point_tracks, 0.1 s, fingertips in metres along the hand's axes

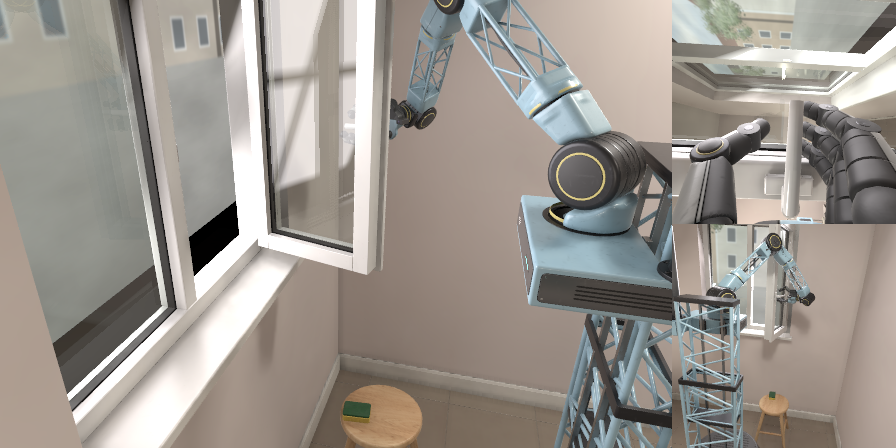R 51 -268 1326, -73 28 -62, 0 91 41, 37, tips 0 -31 176, 30 29 178, 0 29 178, -30 29 178. Camera 1773, 0 -91 -41
0: (383.5, 118.1, 1.400)
1: (354.0, 113.9, 1.314)
2: (353.6, 134.6, 1.337)
3 thumb: (0.000, -0.031, 0.176)
4 index: (0.030, 0.029, 0.178)
5 middle: (0.000, 0.029, 0.178)
6 ring: (-0.030, 0.029, 0.178)

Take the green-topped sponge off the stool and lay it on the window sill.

0: (386.9, 119.1, 1.420)
1: (358.1, 112.3, 1.331)
2: (357.6, 138.2, 1.361)
3 thumb: (0.000, -0.040, 0.176)
4 index: (0.030, 0.038, 0.178)
5 middle: (0.000, 0.038, 0.178)
6 ring: (-0.030, 0.038, 0.178)
